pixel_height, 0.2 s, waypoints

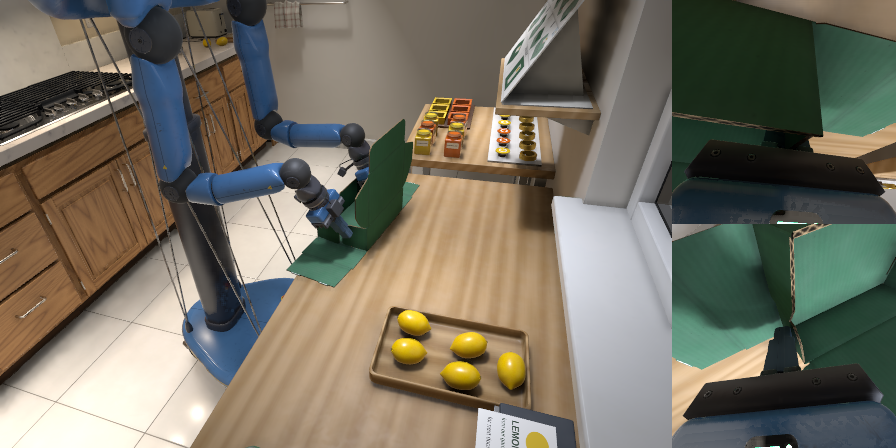R -14 669 944, 50 86 6, 49 -35 80, 0. L 108 707 1170, 40 89 -23, 50 0 87, 7. Base. Camera 728, -3 56 83, 100 6 0

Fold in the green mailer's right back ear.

R350227059480501506501 L382201013501499500493 B500500500
